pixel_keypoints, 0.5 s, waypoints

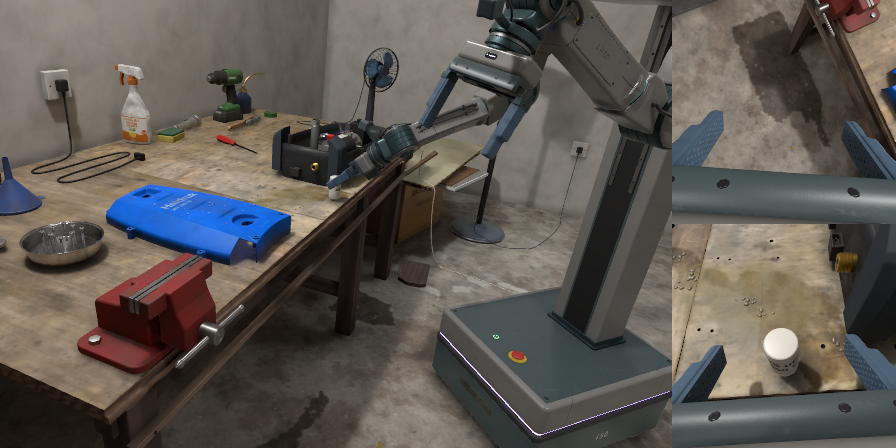R 11 -128 1344, -75 41 52, 39 -36 85, 110. L 172 -129 678, -48 85 20, -57 -48 67, 110. Camera 1087, 8 -91 -41

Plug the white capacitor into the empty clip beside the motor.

R527409512488446525501431499 L665247500
